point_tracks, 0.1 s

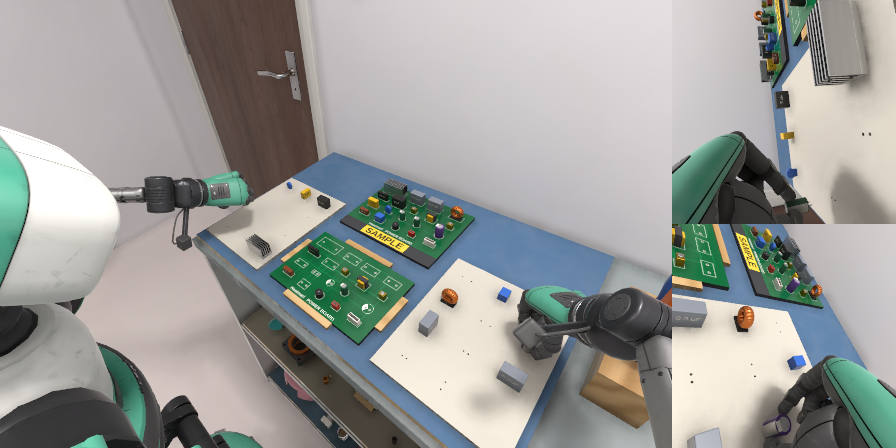R 305 181 525, 11 76 64, -2 -64 77, 14, tips 15 27 125, 15 67 125, 6 44 74, -10 40 66, -22 39 59. L -228 -63 849, 7 -2 100, -98 16 7, 3, tips 15 -31 124, 16 -53 125, 6 -45 63, -10 -43 56, -22 -41 51. Base. Camera 551, -10 -76 -64
0: (554.3, 290.2, 0.449)
1: (535.5, 348.8, 0.512)
2: (525.4, 329.2, 0.538)
3: (0.015, 0.027, 0.125)
4: (0.015, 0.067, 0.125)
5: (0.006, 0.044, 0.074)
6: (-0.010, 0.040, 0.066)
7: (-0.022, 0.039, 0.059)
10: (226.0, 195.0, 0.729)
11: (240.3, 198.9, 0.849)
12: (249.2, 197.4, 0.848)
13: (0.015, -0.031, 0.124)
14: (0.016, -0.053, 0.125)
15: (0.006, -0.045, 0.063)
16: (-0.010, -0.043, 0.056)
17: (-0.022, -0.041, 0.051)
base: (0.000, 0.000, 0.000)

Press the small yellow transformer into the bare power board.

0: (554.3, 290.2, 0.449)
1: (535.5, 348.7, 0.512)
2: (525.4, 329.3, 0.538)
3: (0.015, 0.026, 0.124)
6: (-0.010, 0.040, 0.067)
10: (228.2, 203.9, 0.740)
11: (242.3, 203.7, 0.860)
12: (249.9, 202.4, 0.858)
13: (0.017, -0.043, 0.121)
14: (0.018, -0.040, 0.120)
16: (-0.010, -0.042, 0.056)
